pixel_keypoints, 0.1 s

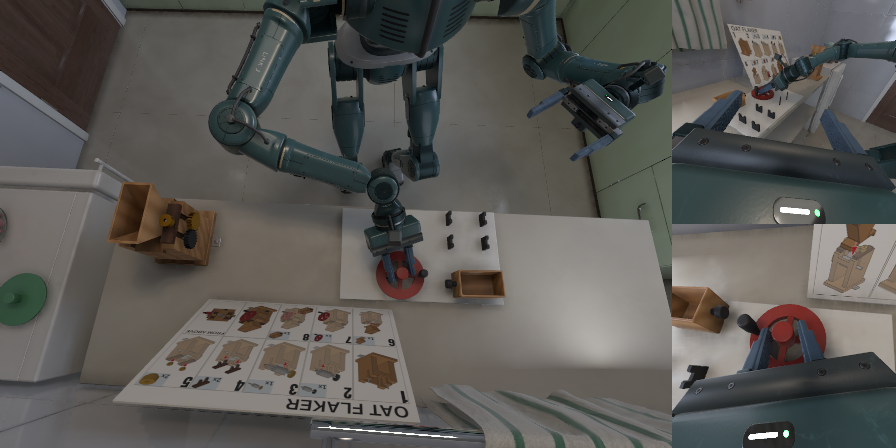R 146 109 698, 26 88 39, -95 31 -7, 37. L 434 -181 616, -87 49 -5, -47 -81 36, 110. Base. Camera 739, -2 -28 -96

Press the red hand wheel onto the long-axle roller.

R553500500571567499556575501 L767320500 B500500500
